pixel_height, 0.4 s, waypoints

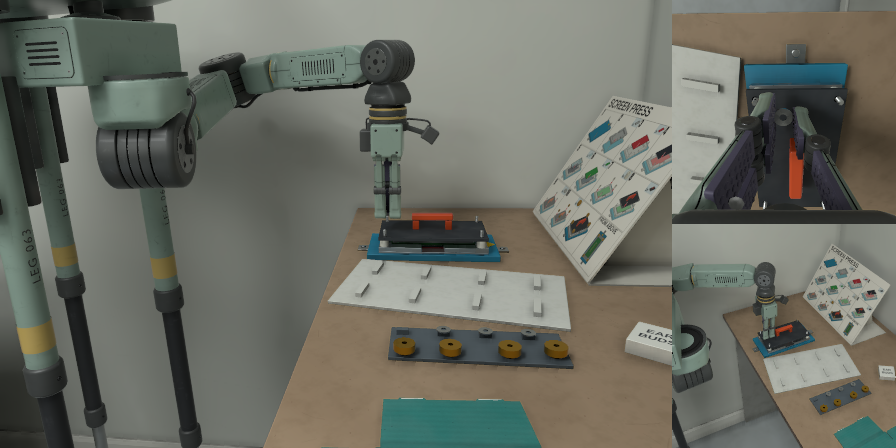R 83 254 929, 0 100 0, 16 0 99, 15. Base. Camera 339, -1 29 96, 100 4 0

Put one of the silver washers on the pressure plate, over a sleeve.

R386204073501500500494 B500500500
